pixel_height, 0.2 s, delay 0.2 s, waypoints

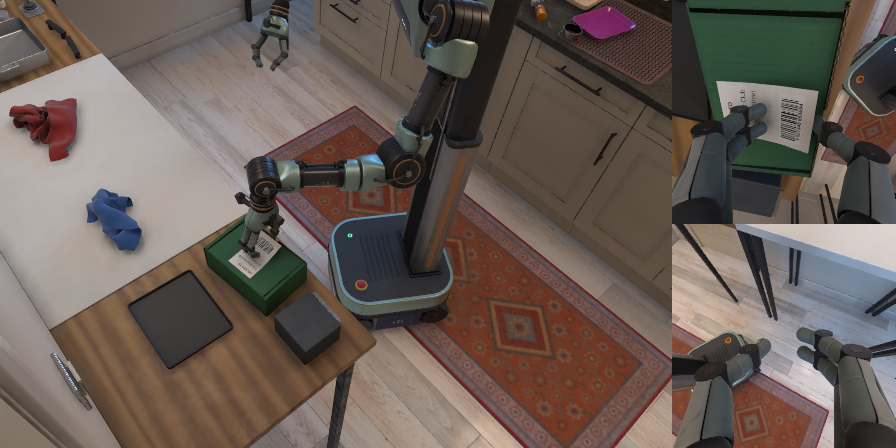R -159 1157 1508, -23 74 -63, -94 0 34, 28, tips 0 -23 145, 12 22 146, -12 22 146. L -121 1173 818, -6 100 -6, 66 9 75, 47, tips 0 37 144, 12 -27 147, -12 -27 147. Base. Camera 1281, 4 80 60, 100 -5 0

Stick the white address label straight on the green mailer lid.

R266063124500500500501t500500500i500500500m500500500 L260245101520500483495t500495501i500503499m500503499 B500500500
